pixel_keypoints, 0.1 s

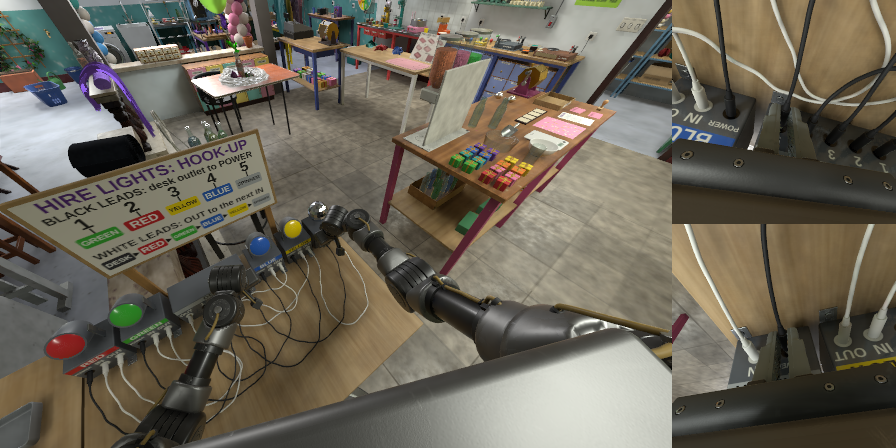R -41 76 894, -19 42 89, -81 45 -39, 10. L -303 221 766, -13 38 92, -80 50 -32, 10. Base. Camera 769, 0 -66 -75

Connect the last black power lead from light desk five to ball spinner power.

R493507505490523502486527508 L401585507408595508413590504 B500500500
